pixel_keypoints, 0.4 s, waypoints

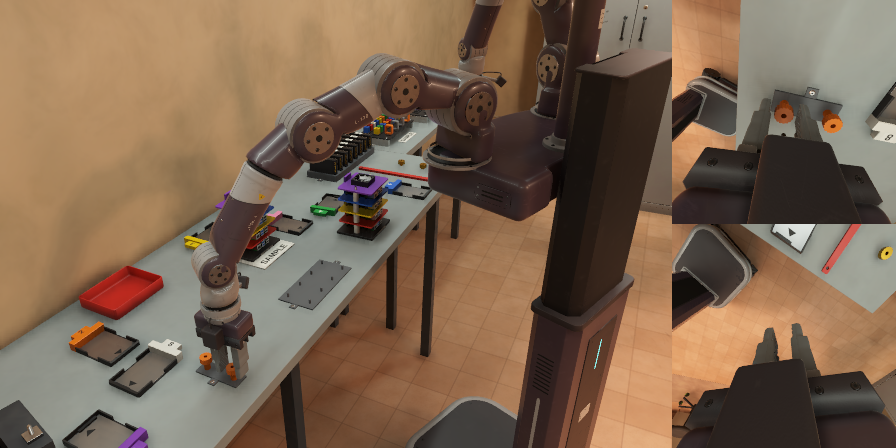R 380 -281 1638, 4 88 47, -20 -46 87, 21. L -194 265 1046, 5 88 48, -90 -17 40, 34. Base. Camera 1604, -4 -88 -47

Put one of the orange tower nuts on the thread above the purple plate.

R632294500631358500626352500 L388635502384706501408718502
